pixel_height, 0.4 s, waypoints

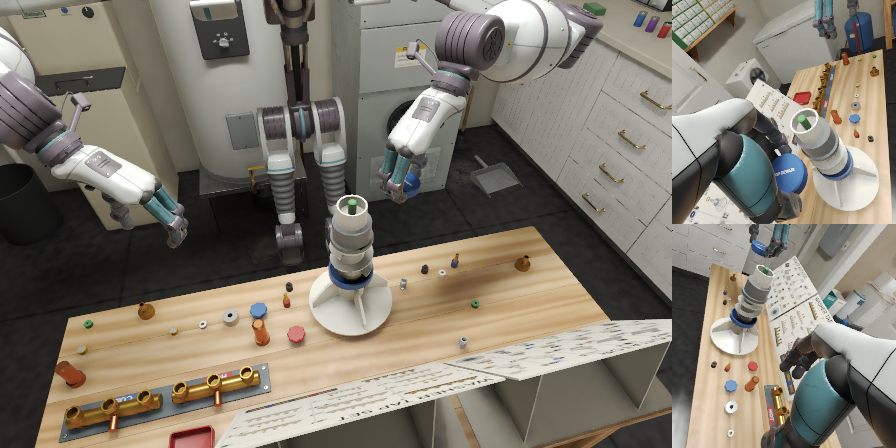R -336 503 487, 1 100 0, 95 -1 -32, 84, tips 21 6 153, 33 110 155, 9 110 154. L 123 476 575, 0 100 0, 61 0 79, 51, tips 21 -21 153, 34 -92 155, 9 -92 155. Camera 835, -1 72 70, 100 2 0

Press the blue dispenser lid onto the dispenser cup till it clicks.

R150226333500500500501t500500500i500500500m500500500 L361176391499517500486t501489499i500506499m500505499
